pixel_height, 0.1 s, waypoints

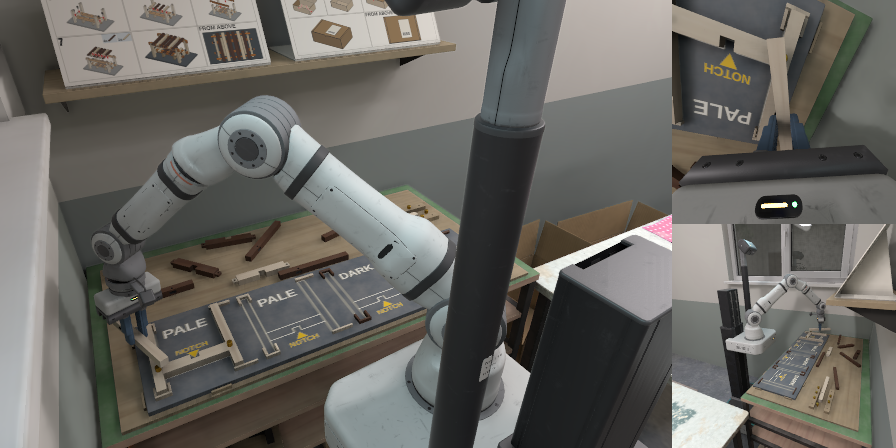R -416 674 697, -8 100 -4, -64 -8 -77, 17. Base. Camera 751, -1 51 86, 100 1 0

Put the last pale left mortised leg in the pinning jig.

R147331078503472500484 B500500500
